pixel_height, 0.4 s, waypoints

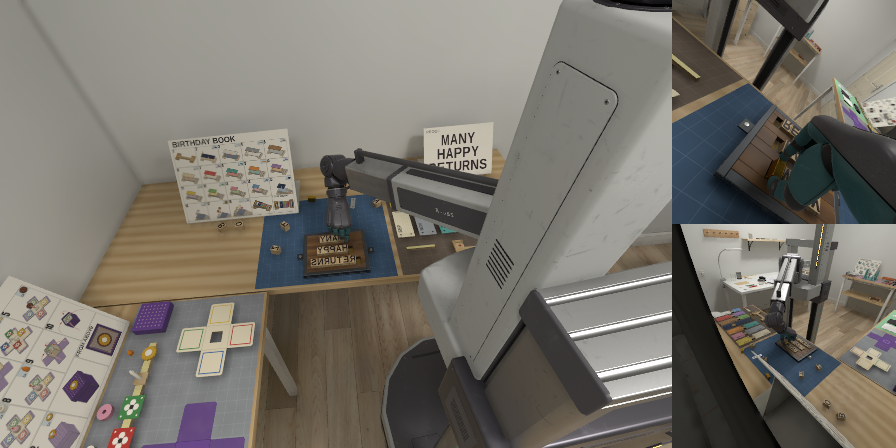R -36 811 719, 0 100 -1, 6 -1 -100, 7, tips 15 27 122, 15 64 122, 7 33 70, -8 29 65, -17 31 56. Base. Camera 848, -6 72 69, 100 8 0

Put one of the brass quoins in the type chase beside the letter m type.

R345236032500500500493t502519494i502483496m500500500r500500499l501500500 B500500500
